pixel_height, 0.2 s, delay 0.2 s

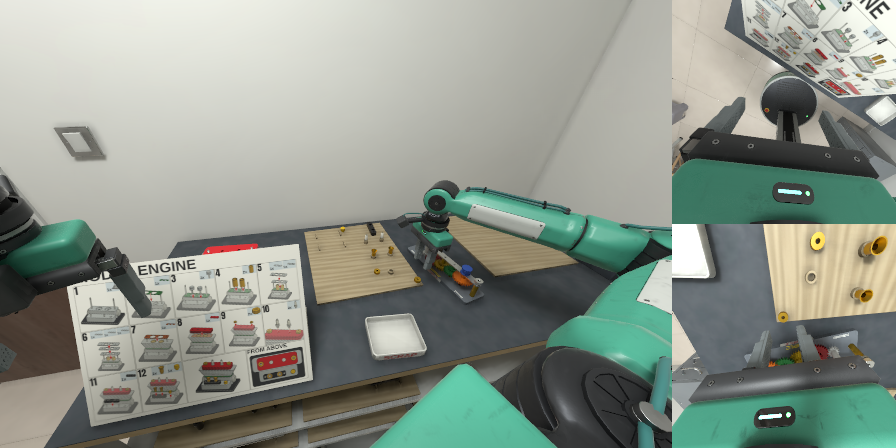R 261 458 503, -1 100 0, -29 0 96, 37. L -295 240 148, 0 100 0, 85 0 53, 110. Base. Head -32 33. Camera 558, 0 55 84, 100 0 0

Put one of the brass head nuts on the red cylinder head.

R420269058500500500500 L076328317 B500500500
